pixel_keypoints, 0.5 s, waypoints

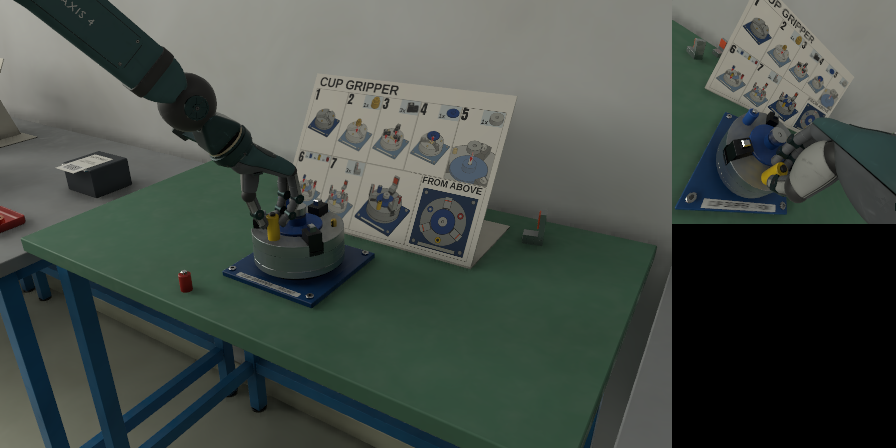R -99 -9 916, 3 89 45, 86 -25 44, 12, tips 15 31 124, 24 57 125, 6 59 125. Base. Camera 505, -3 -90 -43

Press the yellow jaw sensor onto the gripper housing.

R431387503431497506443492500t503528489i497486494m499487494 B500500500
